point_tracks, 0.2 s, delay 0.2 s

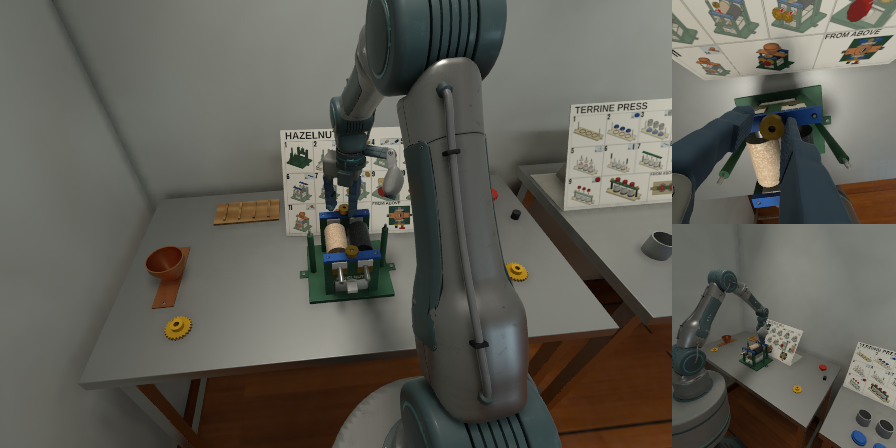R 34 -36 867, 2 74 67, 94 22 -27, 38. Base. Camera 713, -2 -74 -67
0: (349.3, 167.5, 0.787)
1: (337.9, 206.0, 0.875)
2: (359.9, 210.8, 0.860)
base: (0.000, 0.000, 0.000)

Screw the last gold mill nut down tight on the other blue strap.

0: (349.1, 167.4, 0.787)
1: (344.9, 207.5, 0.870)
2: (352.5, 209.1, 0.865)
